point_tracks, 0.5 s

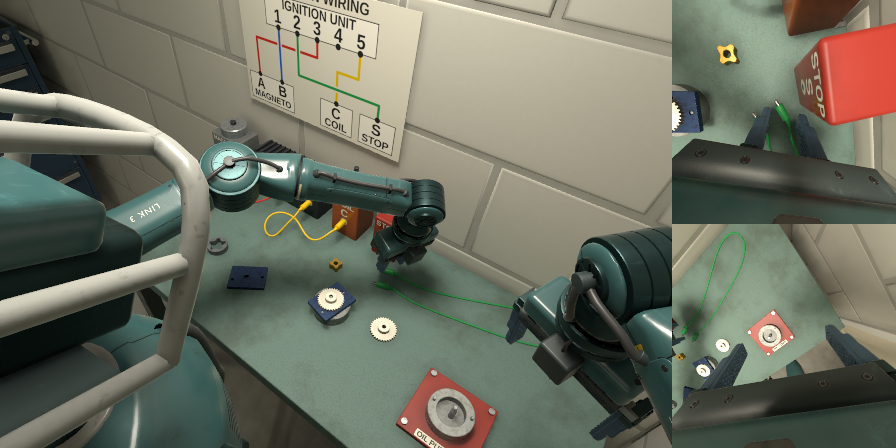R 244 170 450, 13 64 75, 46 63 -62, 110. L 111 76 818, -14 52 84, 88 -32 35, 36. Base. Camera 665, 3 -71 -70
0: (593.0, 327.6, 0.359)
1: (512.0, 329.7, 0.490)
2: (606.8, 432.1, 0.409)
10: (407.5, 230.5, 0.717)
11: (401.5, 255.8, 0.828)
12: (378.5, 265.5, 0.809)
base: (0.000, 0.000, 0.000)

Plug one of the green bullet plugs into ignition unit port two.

0: (592.8, 327.2, 0.359)
1: (511.9, 329.4, 0.490)
2: (606.6, 431.7, 0.409)
10: (404.6, 241.1, 0.736)
11: (399.1, 264.5, 0.846)
12: (376.6, 274.2, 0.827)
